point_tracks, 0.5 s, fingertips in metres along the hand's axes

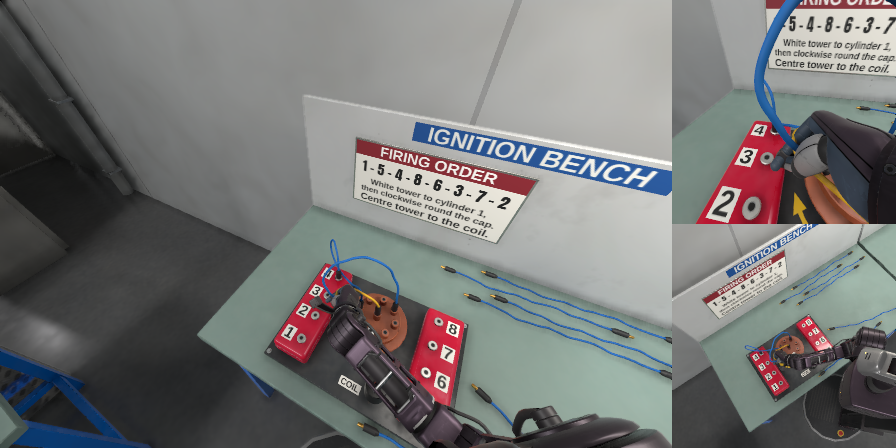R -11 198 692, -49 29 82, 61 -56 56, 0, tips 9 44 98, 18 22 92, 4 38 49, -9 36 47, -18 35 43. Base. Camera 1570, -1 -71 -71
0: (355.6, 293.7, 0.594)
1: (328.5, 299.5, 0.687)
2: (333.1, 294.1, 0.698)
3 thumb: (0.009, 0.044, 0.098)
4 index: (0.018, 0.022, 0.092)
5 middle: (0.004, 0.038, 0.049)
6 ring: (-0.009, 0.036, 0.047)
7 little: (-0.018, 0.035, 0.043)
base: (0.000, 0.000, 0.000)

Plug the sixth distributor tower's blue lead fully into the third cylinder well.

0: (352.6, 292.6, 0.595)
1: (326.5, 299.2, 0.688)
2: (331.1, 293.8, 0.699)
3 thumb: (0.014, 0.053, 0.094)
4 index: (0.017, 0.029, 0.096)
5 middle: (0.006, 0.037, 0.053)
base: (0.001, 0.000, 0.001)
